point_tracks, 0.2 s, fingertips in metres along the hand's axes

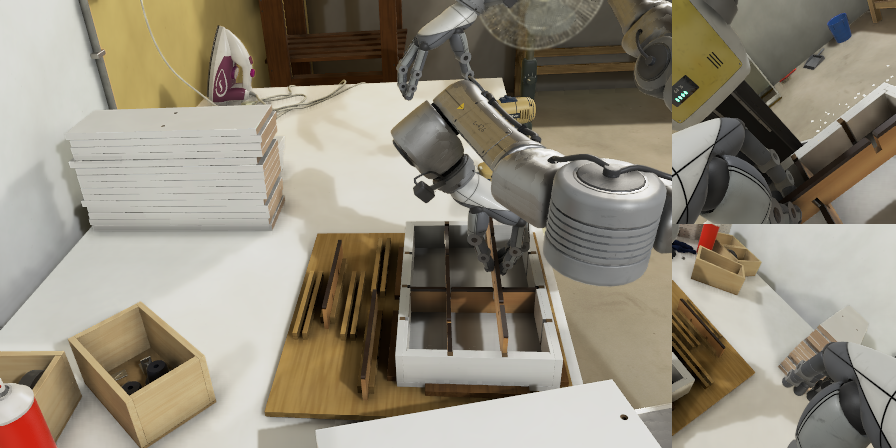R 193 -254 1203, 9 86 50, -99 15 -8, 104, tips 9 -10 133, 25 112 135, 7 113 135, -11 113 131. L 247 60 998, 9 86 51, -98 -2 20, 0, tips 17 -43 134, 24 -59 135, 7 -59 135, -11 -58 131. Base. Camera 676, -9 -86 -51
0: (438.3, 20.6, 1.143)
1: (471.1, 81.9, 1.208)
2: (406.4, 90.7, 1.198)
3 thumb: (0.009, -0.010, 0.133)
4 index: (0.025, 0.112, 0.135)
5 middle: (0.007, 0.113, 0.135)
6 ring: (-0.011, 0.113, 0.131)
10: (498.0, 193.7, 0.937)
11: (488.1, 261.9, 1.000)
12: (501.7, 262.3, 0.996)
13 thumb: (0.017, -0.043, 0.134)
14 index: (0.024, -0.059, 0.135)
15 middle: (0.007, -0.059, 0.135)
16 ring: (-0.011, -0.058, 0.131)
base: (0.000, 0.000, 0.000)

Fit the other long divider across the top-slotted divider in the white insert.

0: (438.2, 20.7, 1.143)
1: (471.0, 81.8, 1.209)
2: (406.3, 90.7, 1.199)
10: (498.0, 198.6, 0.940)
11: (488.2, 266.3, 1.003)
12: (501.5, 266.7, 0.999)
13 thumb: (0.020, -0.077, 0.116)
14 index: (0.021, -0.039, 0.125)
15 middle: (0.006, -0.049, 0.130)
16 ring: (-0.011, -0.054, 0.129)
